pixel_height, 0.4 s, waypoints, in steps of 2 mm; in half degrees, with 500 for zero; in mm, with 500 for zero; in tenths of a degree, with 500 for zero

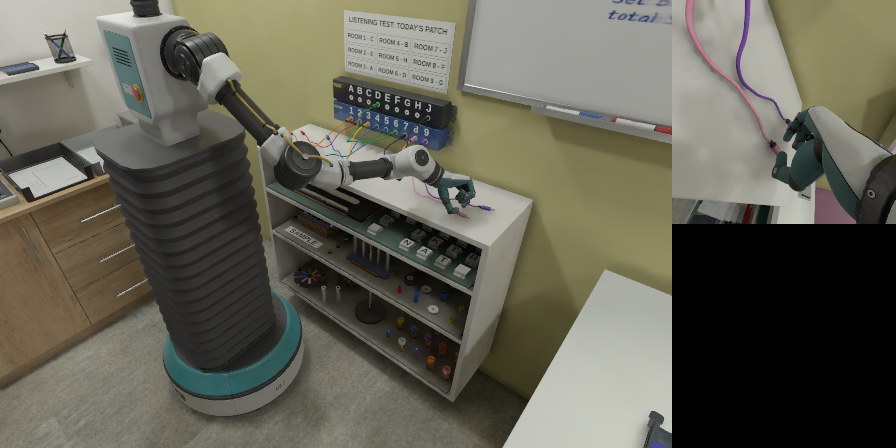R 340 671 985, 41 82 -41, 76 -6 64, 8, tips 18 30 106, 18 63 108, 6 43 74, -10 40 66, -21 39 59. Base. Camera 1549, -2 58 81, 100 3 0

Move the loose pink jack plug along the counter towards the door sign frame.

R463216429499503499499t500500500i500500500m500500500r500500500l501500500 B500500500
